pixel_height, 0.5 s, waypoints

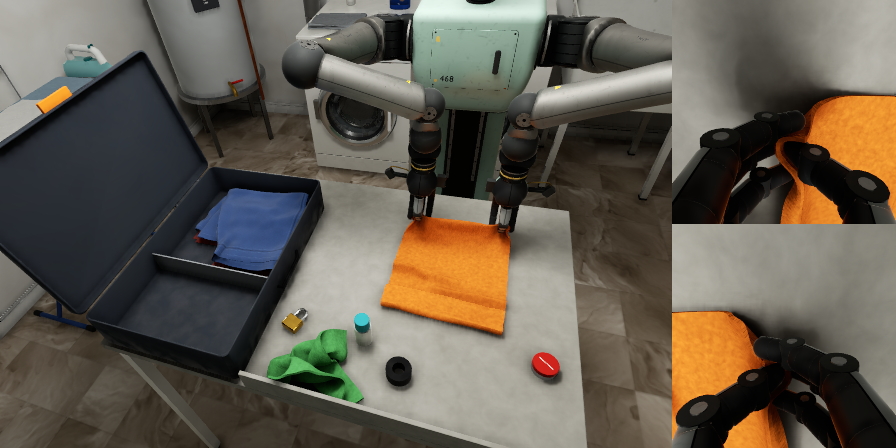R 142 790 816, -3 100 -7, 31 7 95, 0, tips 0 -8 143, 23 -12 141, 0 10 148, -23 -5 142. L 339 788 752, -2 100 -8, -33 -8 -94, 1, tips 0 9 144, 23 5 143, 0 -10 147, -23 2 144. Base. Camera 853, -7 70 71, 99 10 0

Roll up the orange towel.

R419208100498501501499t500520488i500498499m500481492r500496498 L503219102498500500499t500476486i500505497m500518492r500507496 B500500500
